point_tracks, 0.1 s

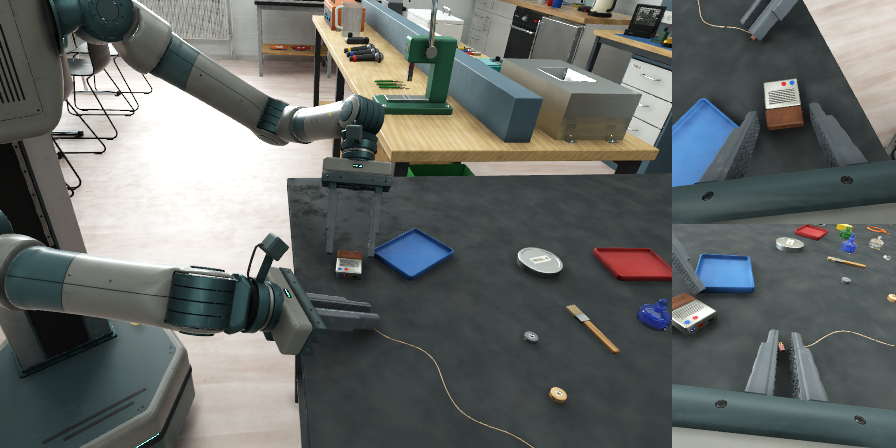R 45 140 671, 79 19 59, 43 51 -75, 15. L 26 46 808, -9 98 -16, -100 -9 2, 64. Camera 498, 5 -84 -54
0: (298.7, 308.6, 0.601)
1: (359.0, 307.4, 0.684)
2: (369.9, 322.4, 0.658)
10: (354.8, 184.8, 0.827)
11: (326.7, 246.0, 0.809)
12: (372.1, 250.1, 0.807)

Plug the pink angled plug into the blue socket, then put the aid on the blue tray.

0: (298.5, 309.9, 0.602)
1: (358.7, 308.7, 0.685)
2: (369.5, 323.7, 0.660)
10: (354.4, 187.0, 0.829)
11: (326.6, 248.2, 0.811)
12: (371.9, 252.1, 0.809)
